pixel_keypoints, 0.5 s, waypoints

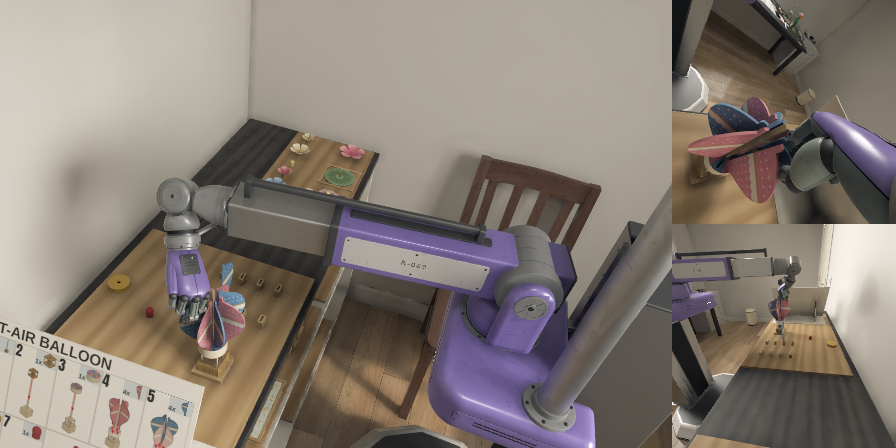R -283 174 1032, -30 80 53, 49 60 -63, 1, tips 14 39 122, 23 54 121, 6 55 123, -8 29 64, -17 31 56. Base. Camera 1026, 13 -77 -63

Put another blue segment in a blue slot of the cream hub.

R364563500351625503356641498t501495500i500504501m500505500r500500499l500500501 B500500500
